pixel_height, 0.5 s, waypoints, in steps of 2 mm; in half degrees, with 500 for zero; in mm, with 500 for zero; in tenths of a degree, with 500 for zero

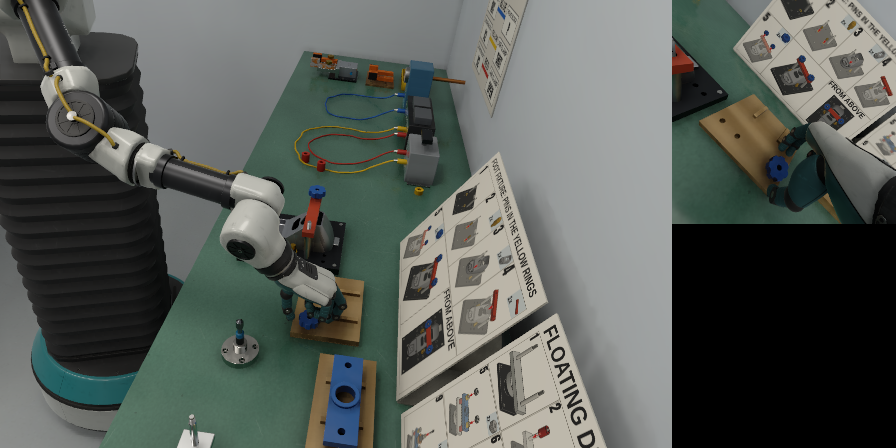R 18 648 609, 0 100 0, 99 0 12, 50, tips 15 14 124, 24 79 126, 7 79 125, -10 40 66, -21 39 60. Base. Camera 1511, 6 59 81, 100 -10 0

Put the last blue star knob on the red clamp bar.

R308316427500500500498t500502500i500498500m500498500r500500499l500500500 B500500500
